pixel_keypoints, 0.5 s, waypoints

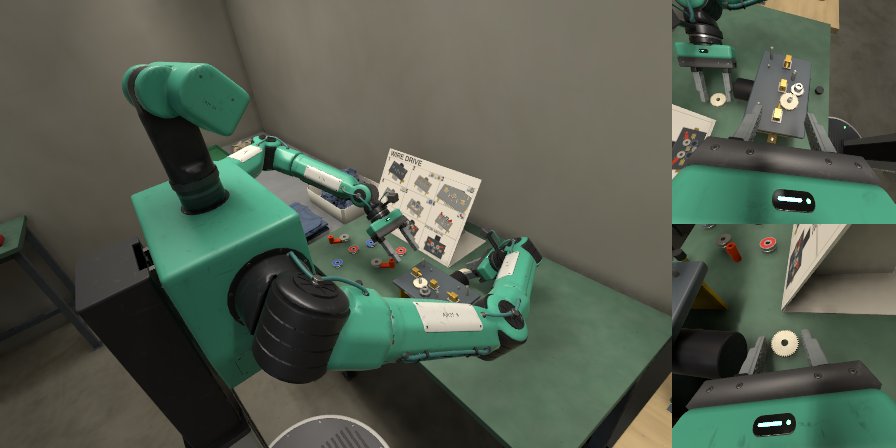R 411 148 1142, -43 32 84, 66 -52 54, 51. L 202 82 1047, 56 81 -17, -79 46 -41, 63. Base. Camera 851, -18 -81 -56

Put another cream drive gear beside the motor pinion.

R658555500625576505632562495 L524493568547544577558520592
